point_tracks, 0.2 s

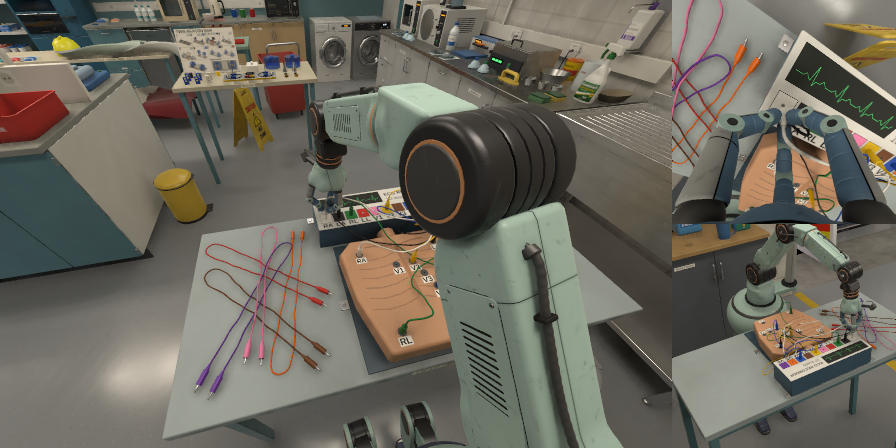R -26 -48 688, -7 64 77, 97 -13 19, 5, tips 0 -12 145, 8 6 144, -8 5 144. Base. Head -13 46. Camera 587, 0 -70 -72
0: (327.2, 170.9, 0.596)
1: (320.9, 206.2, 0.686)
2: (329.9, 205.1, 0.691)
3: (0.000, -0.012, 0.145)
4: (0.008, 0.006, 0.144)
5: (-0.008, 0.005, 0.144)
base: (0.000, 0.000, 0.000)
head: (-0.225, 0.799)

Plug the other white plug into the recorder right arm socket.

0: (327.3, 172.8, 0.599)
1: (318.4, 207.9, 0.688)
2: (332.4, 206.1, 0.696)
3: (0.000, 0.011, 0.130)
4: (-0.019, -0.010, 0.121)
5: (0.019, -0.011, 0.121)
head: (-0.223, 0.799)
